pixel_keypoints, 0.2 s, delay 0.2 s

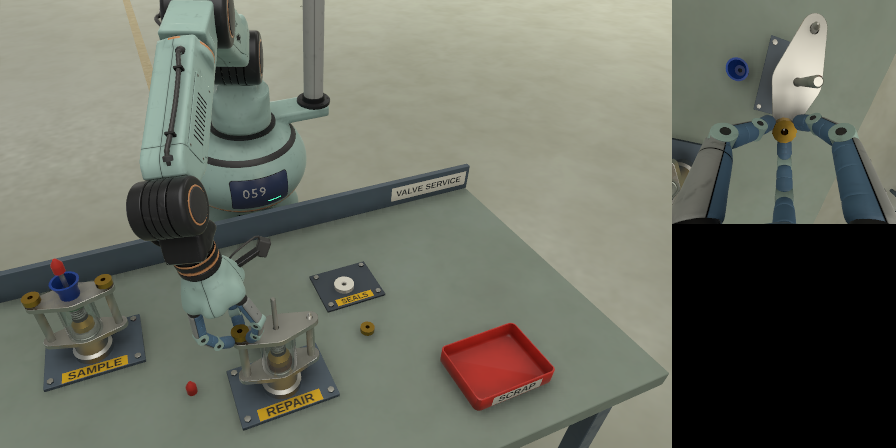R -149 164 770, 20 73 65, 17 63 -76, 22, tips 0 -20 147, 18 10 147, -15 9 145. Base. Camera 1566, 0 -79 -61

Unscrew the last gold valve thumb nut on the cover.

R374582500396655487410662513t500511495i488490493m508495497 B500500500
